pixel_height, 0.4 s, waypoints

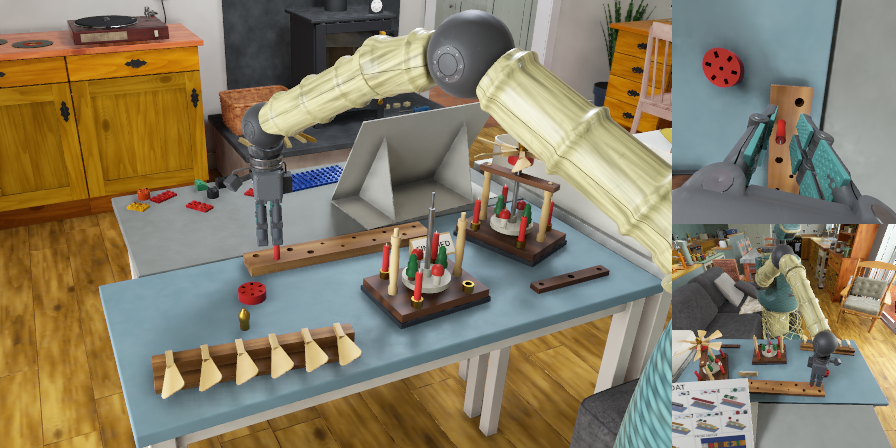R -130 621 1190, 0 100 1, -16 0 99, 28. Base. Camera 705, 1 45 89, 100 -1 0

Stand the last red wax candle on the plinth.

R269238068 B500500500
